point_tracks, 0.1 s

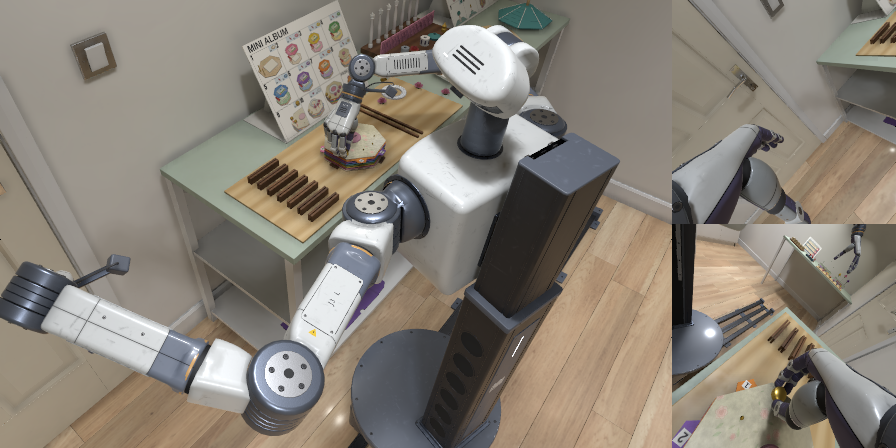R 24 -206 1383, -1 69 73, -52 62 -59, 13, tips 15 32 124, 24 61 125, 6 59 125, -10 40 64, -21 39 57. L -420 157 813, -1 69 72, 58 59 -55, 96, tips 15 12 123, 21 -106 124, 4 -106 125, -13 -107 122, -28 -104 102. Base. Camera 925, 1 -69 -72
0: (344.5, 112.6, 1.296)
1: (346.5, 146.0, 1.393)
2: (340.4, 152.3, 1.373)
3: (0.015, 0.032, 0.124)
4: (0.024, 0.061, 0.125)
5: (0.006, 0.059, 0.125)
6: (-0.010, 0.040, 0.064)
7: (-0.021, 0.039, 0.057)
10: (49.8, 273.5, 0.726)
11: (90.2, 344.4, 0.780)
12: (69.1, 294.9, 0.845)
13: (0.015, 0.012, 0.123)
14: (0.021, -0.106, 0.124)
15: (0.004, -0.106, 0.125)
16: (-0.013, -0.107, 0.122)
17: (-0.028, -0.104, 0.102)
base: (0.000, 0.000, 0.000)

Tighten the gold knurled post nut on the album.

0: (344.6, 112.4, 1.295)
1: (346.4, 147.8, 1.386)
2: (340.4, 150.2, 1.378)
3: (0.016, 0.044, 0.120)
4: (0.023, 0.054, 0.122)
5: (0.006, 0.053, 0.122)
6: (-0.010, 0.040, 0.061)
7: (-0.020, 0.039, 0.055)
10: (49.5, 274.1, 0.726)
11: (90.0, 344.9, 0.780)
12: (68.9, 295.3, 0.845)
